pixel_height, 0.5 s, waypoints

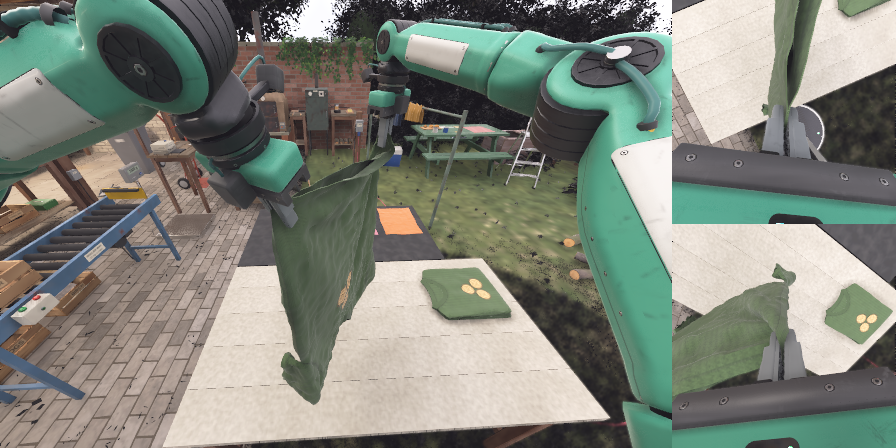R 128 178 620, -2 100 5, 71 -2 71, 3. L -72 182 267, 20 92 33, 87 -1 -50, 3. Base. Head -2 36. Camera 941, 0 59 81, 100 0 0

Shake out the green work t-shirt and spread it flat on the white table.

R382141762500500500497 L286215758500500500497 B500500500
